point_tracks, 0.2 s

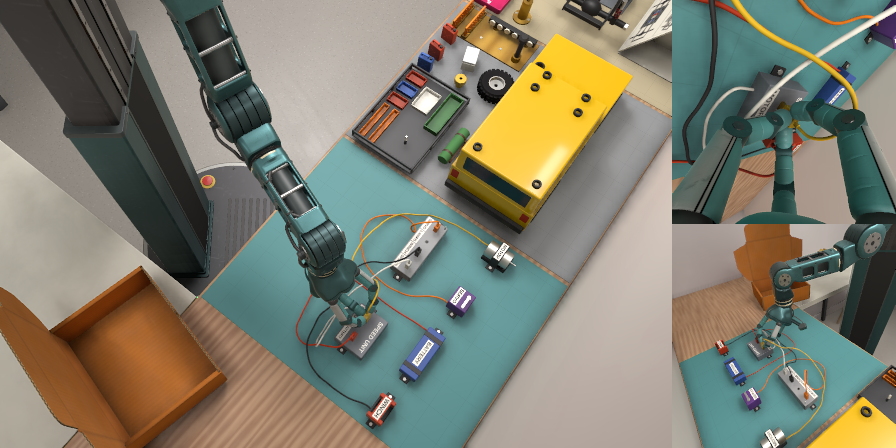R 49 171 1237, 50 66 56, 62 17 -76, 4, tips 0 0 150, 14 8 151, -13 8 152. Base. Camera 2056, 0 -39 -92
0: (328.7, 273.1, 1.169)
1: (356.1, 309.3, 1.246)
2: (364.3, 312.8, 1.227)
3: (0.000, 0.000, 0.150)
4: (0.014, 0.008, 0.151)
5: (-0.013, 0.008, 0.152)
base: (0.000, 0.000, 0.000)

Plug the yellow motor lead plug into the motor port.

0: (329.4, 274.5, 1.175)
1: (357.2, 310.6, 1.251)
2: (363.9, 313.5, 1.236)
3: (0.000, 0.012, 0.143)
4: (-0.005, -0.003, 0.140)
5: (0.006, -0.003, 0.141)
